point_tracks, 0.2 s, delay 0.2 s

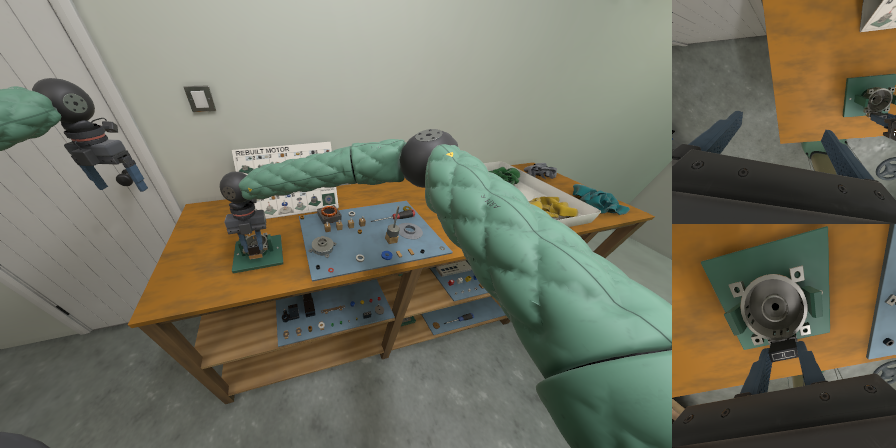R -273 75 739, 3 86 52, 97 -15 20, 35. L -598 -107 625, -1 78 63, 100 5 -5, 110. Camera 1461, 1 -78 -63
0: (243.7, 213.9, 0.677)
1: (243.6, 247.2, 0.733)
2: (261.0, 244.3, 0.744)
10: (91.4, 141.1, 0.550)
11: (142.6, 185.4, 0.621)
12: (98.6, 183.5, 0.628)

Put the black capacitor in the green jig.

0: (243.6, 214.7, 0.675)
1: (245.1, 246.9, 0.737)
2: (259.8, 244.5, 0.746)
10: (91.3, 141.1, 0.549)
11: (142.6, 185.4, 0.621)
12: (98.6, 183.5, 0.628)
